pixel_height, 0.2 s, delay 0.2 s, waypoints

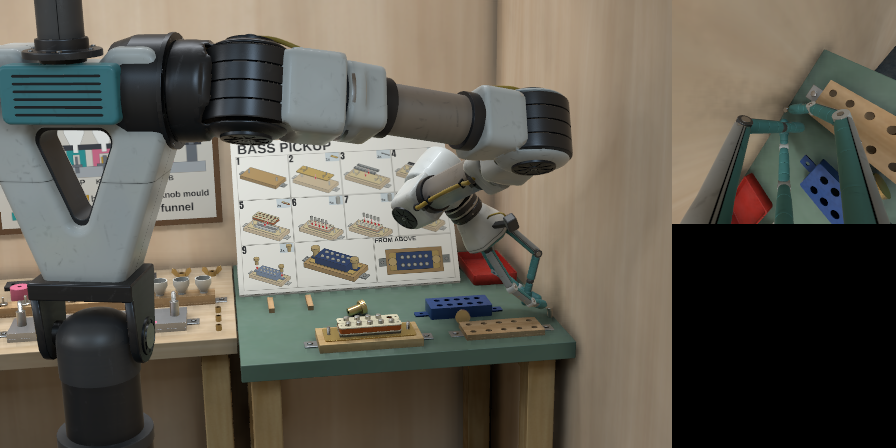R 338 615 1684, 63 77 8, -76 64 -9, 26, tips 0 28 181, 13 8 199, -13 8 199. Base. Camera 653, -1 27 96, 100 3 0

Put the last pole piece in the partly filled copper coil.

R550304023500500500501t500500500i500500500m500500500 B500499500
